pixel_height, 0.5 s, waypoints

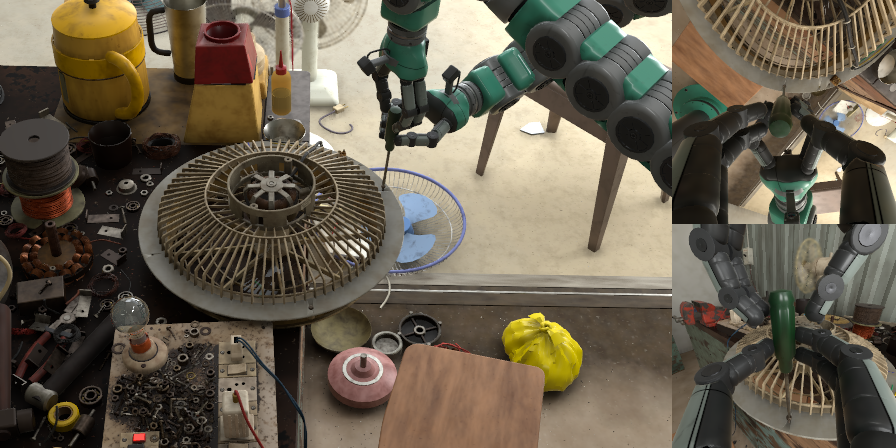R 123 977 1293, -77 -1 -63, -63 -7 77, 17, tips 0 -17 146, 12 17 147, -12 17 147. L 120 935 1290, -5 100 3, -52 -5 85, 33, tips 0 26 145, 12 -25 147, -12 -25 147. Camera 1163, 2 67 74, 100 -3 0

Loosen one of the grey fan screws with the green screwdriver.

R394132185500500500485t500517493i500486495m500488496 L395112229494616505501t500500500i500500500m500500500
